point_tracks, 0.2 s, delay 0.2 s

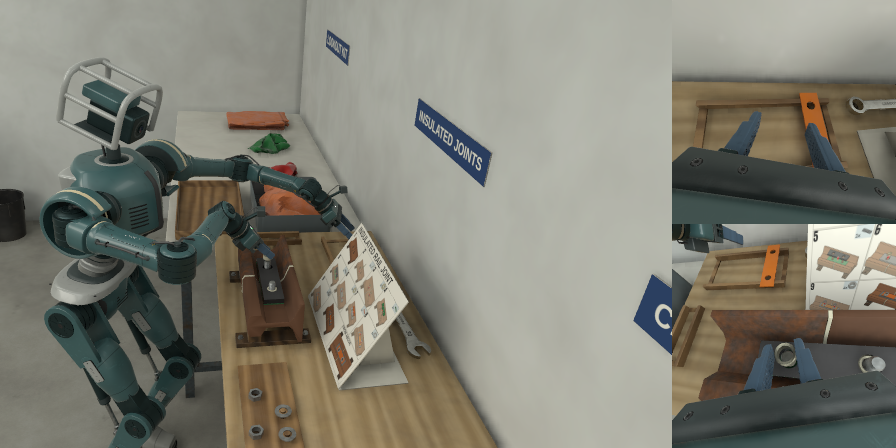R -209 86 1708, 55 54 63, 46 43 -77, 28. L 51 28 1966, 66 69 29, -5 43 -90, 61. Base. Camera 1018, 9 -89 -45
0: (241.2, 229.9, 1.632)
1: (264.0, 247.3, 1.726)
2: (269.8, 254.7, 1.689)
10: (326.8, 207.0, 1.931)
11: (349.1, 236.0, 1.930)
12: (349.8, 225.8, 2.002)
base: (0.000, 0.000, 0.000)

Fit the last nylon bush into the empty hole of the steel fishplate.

0: (241.2, 233.2, 1.636)
1: (264.5, 251.0, 1.727)
2: (269.0, 256.8, 1.698)
10: (326.8, 207.0, 1.931)
11: (349.1, 236.0, 1.929)
12: (349.8, 225.8, 2.002)
